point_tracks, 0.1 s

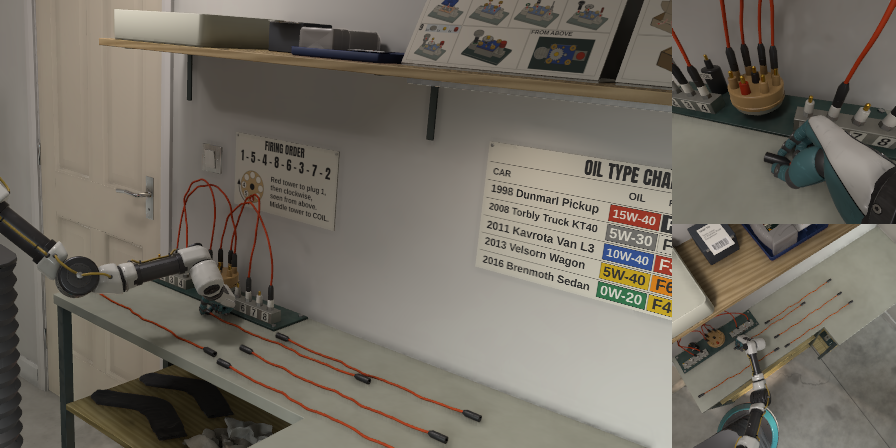R -363 243 2105, -48 66 58, 68 -14 72, 3, tips 17 33 125, 16 58 126, 6 44 73, -10 40 65, -21 39 58. Base. Camera 1595, 6 -97 -25
0: (223.7, 282.8, 2.036)
1: (203.7, 309.7, 2.097)
2: (210.3, 307.9, 2.114)
3: (0.017, 0.033, 0.125)
4: (0.016, 0.058, 0.126)
5: (0.006, 0.044, 0.073)
6: (-0.010, 0.040, 0.065)
7: (-0.021, 0.039, 0.058)
base: (0.000, 0.000, 0.000)

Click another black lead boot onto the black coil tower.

0: (223.4, 283.5, 2.036)
1: (203.8, 310.2, 2.098)
2: (209.5, 308.7, 2.112)
3: (0.016, 0.051, 0.118)
4: (0.019, 0.040, 0.118)
5: (0.006, 0.044, 0.070)
6: (-0.010, 0.040, 0.062)
7: (-0.020, 0.039, 0.056)
